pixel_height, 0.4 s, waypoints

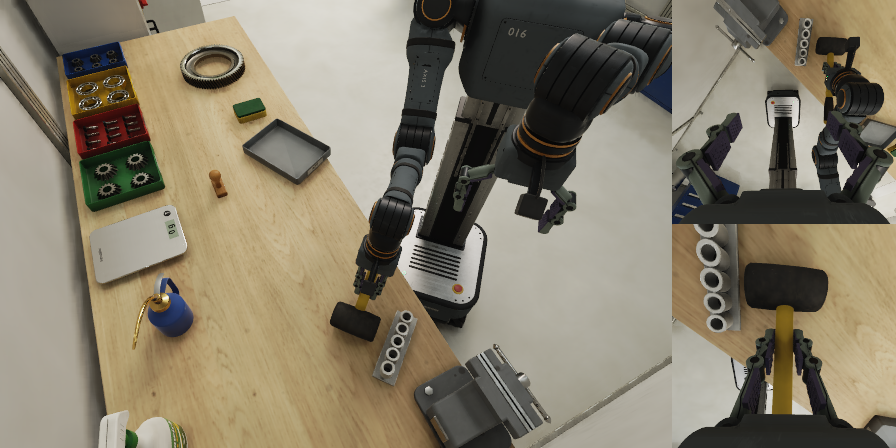R 71 784 374, -12 99 -12, -94 -8 34, 22. L 238 462 334, 0 100 0, -94 0 33, 106. Camera 868, 0 82 57, 100 0 0

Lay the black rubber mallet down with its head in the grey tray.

R368270162499500500478 L517182480499500500500
